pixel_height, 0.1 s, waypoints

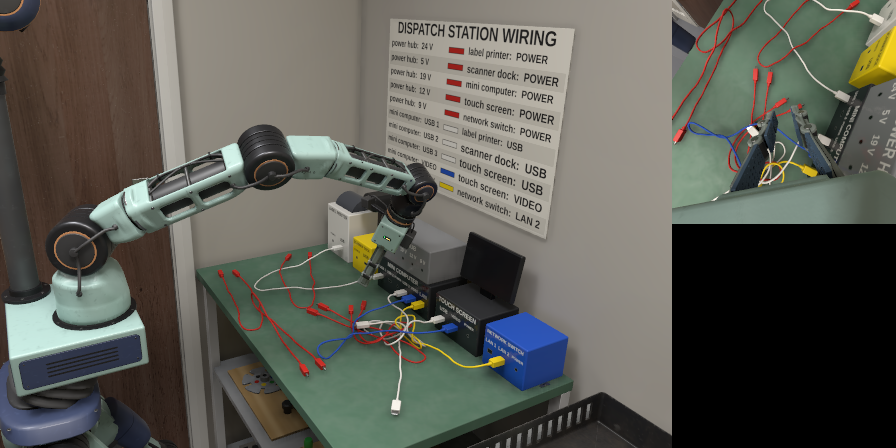R 80 614 1305, -34 89 30, 36 -18 92, 26. Base. Camera 730, 0 35 94, 100 -1 0

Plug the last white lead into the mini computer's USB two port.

R367282106504451500500 B500500500
